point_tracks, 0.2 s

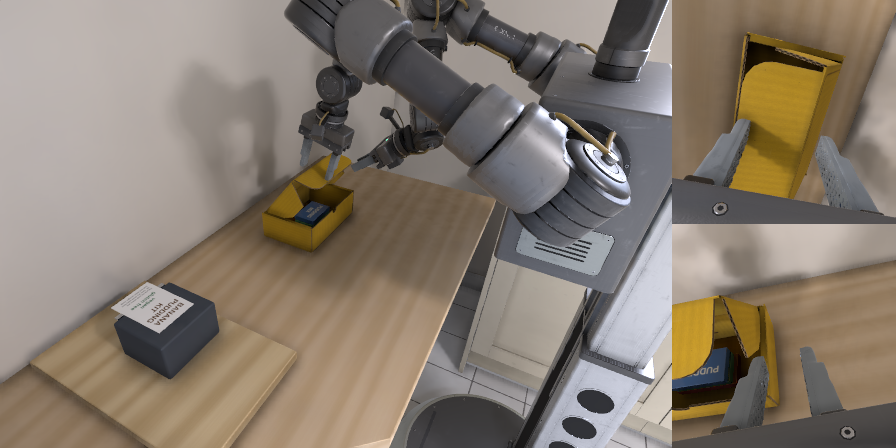R 63 -160 1110, -73 28 63, 45 -50 74, 30. L -45 -131 968, -25 73 64, -83 -50 24, 60. Base. Camera 1517, 3 -83 -55
0: (395.5, 144.8, 1.035)
1: (354.8, 166.6, 1.091)
2: (362.3, 159.3, 1.128)
10: (328.0, 120.7, 0.891)
11: (301.8, 158.6, 0.977)
12: (330.0, 174.5, 0.958)
base: (0.000, 0.000, 0.000)

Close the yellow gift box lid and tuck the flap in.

0: (393.3, 138.9, 1.063)
1: (352.8, 167.7, 1.100)
2: (365.7, 157.6, 1.171)
10: (328.0, 120.5, 0.894)
11: (301.8, 158.3, 0.980)
12: (329.9, 174.2, 0.961)
